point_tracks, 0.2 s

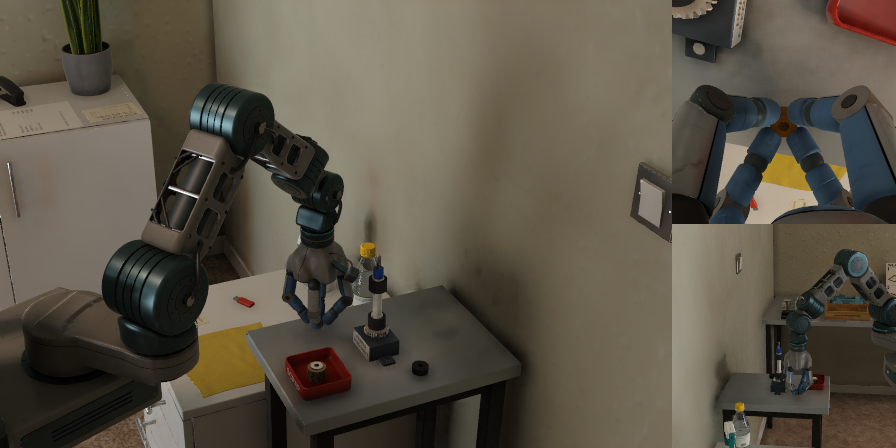R -34 169 1768, -1 88 48, -99 -6 9, 15, tips 0 -18 156, 17 0 156, 0 17 156, -17 0 156. Base. Camera 1028, 1 -88 -47
0: (316.5, 258.5, 1.711)
1: (326.3, 315.3, 1.766)
2: (307.2, 314.1, 1.769)
3: (0.000, -0.018, 0.156)
4: (0.017, 0.000, 0.156)
5: (0.000, 0.017, 0.156)
6: (-0.017, 0.000, 0.156)
base: (0.000, 0.000, 0.000)

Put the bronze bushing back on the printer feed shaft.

0: (316.5, 235.5, 1.688)
1: (322.3, 293.4, 1.745)
2: (311.1, 292.8, 1.746)
3: (0.000, -0.010, 0.153)
4: (0.004, 0.000, 0.150)
5: (0.000, 0.005, 0.151)
6: (-0.005, 0.000, 0.150)
